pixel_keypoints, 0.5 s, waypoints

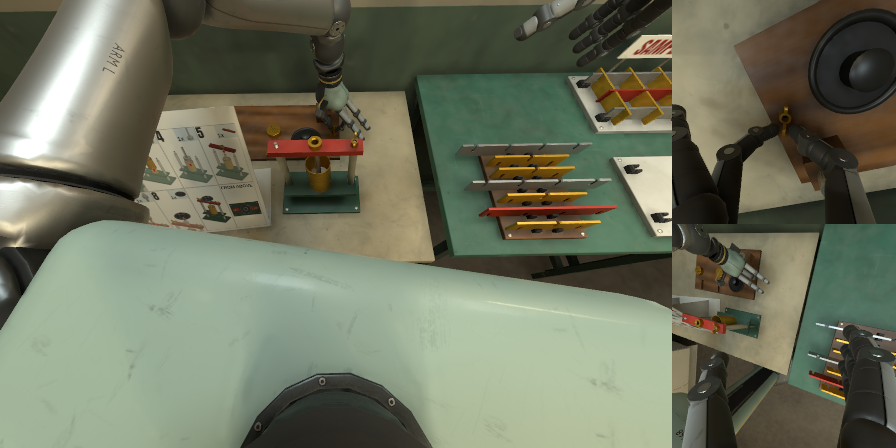R 319 -266 316, -36 13 93, 91 -17 37, 126, tips 0 -75 145, 23 74 147, 0 74 147, -23 74 147. L -5 -309 706, 6 38 92, -90 -38 21, 10, tips 0 15 145, 23 -102 129, 0 -13 147, -23 -102 130. Base. Head 9 69. Camera 1346, 0 -36 -93

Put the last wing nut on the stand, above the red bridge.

R876095499693206500748228499 L494302506494352504501356507t500491500i500500500m500509499r500499499 B500500500
